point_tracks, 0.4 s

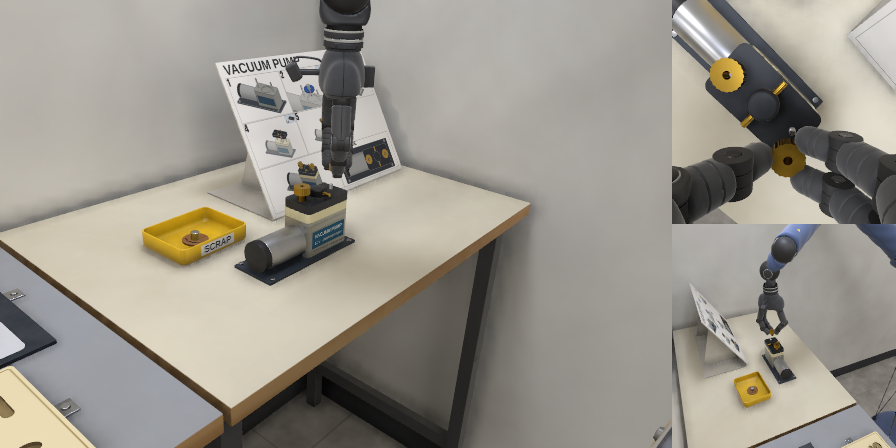R 3 -103 928, -5 91 42, -3 -42 91, 13, tips 0 -19 176, 15 17 178, -15 16 177. Base. Camera 444, 5 -91 -42
0: (340.3, 85.7, 0.878)
1: (337.0, 163.2, 0.913)
2: (336.3, 156.7, 0.943)
3: (0.000, -0.019, 0.176)
4: (0.015, 0.017, 0.178)
5: (-0.015, 0.016, 0.177)
base: (0.000, 0.000, 0.000)

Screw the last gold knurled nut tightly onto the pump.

0: (341.2, 86.6, 0.881)
1: (337.4, 162.4, 0.922)
2: (336.9, 158.4, 0.941)
3: (0.000, -0.007, 0.171)
4: (0.015, 0.006, 0.174)
5: (-0.015, 0.007, 0.174)
